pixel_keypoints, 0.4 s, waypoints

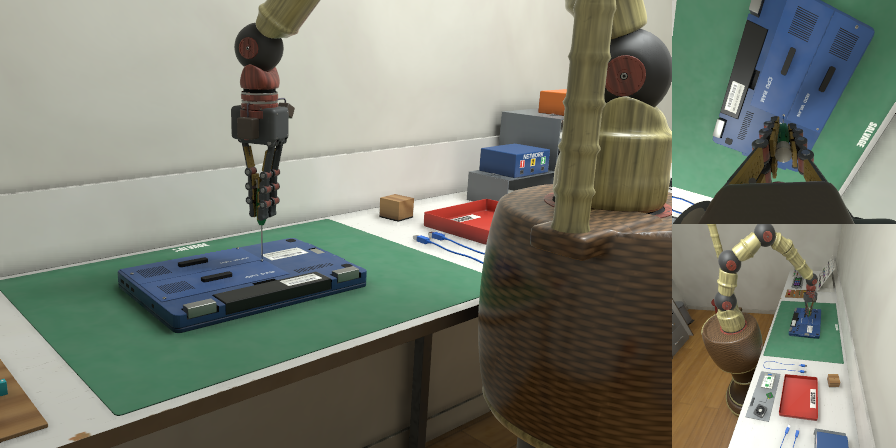R -135 -31 1261, -2 96 27, -88 -14 45, 13. Base. Camera 448, 2 -96 -27

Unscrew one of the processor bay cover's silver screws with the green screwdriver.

R424374500424475498424471502 B501500500
